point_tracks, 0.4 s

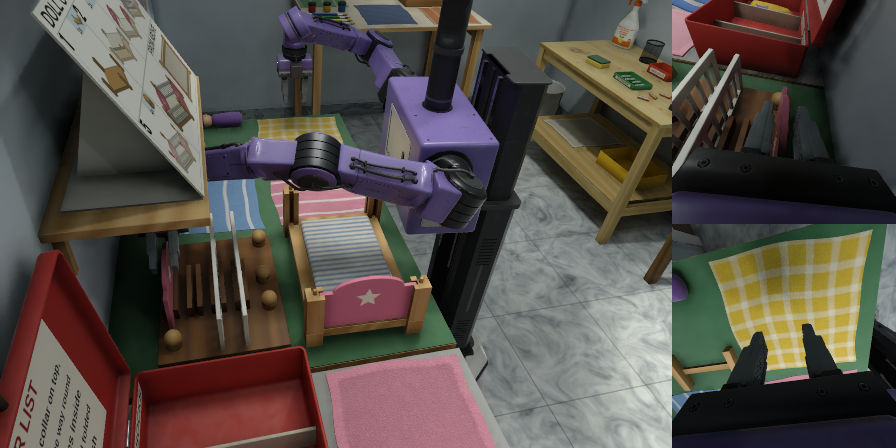R -122 -372 1503, -5 77 63, 98 -9 20, 43. L -320 76 952, 19 89 -42, -97 11 -22, 26. Base. Camera 793, 5 -77 -63
0: (293.5, 56.4, 1.426)
1: (282.7, 96.8, 1.496)
2: (304.1, 95.8, 1.509)
10: (160.0, 207.3, 1.003)
11: (150.0, 265.2, 0.947)
12: (176.0, 262.1, 0.957)
base: (0.000, 0.000, 0.000)

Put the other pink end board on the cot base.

10: (159.5, 205.3, 1.000)
11: (156.8, 262.4, 0.947)
12: (168.3, 261.1, 0.951)
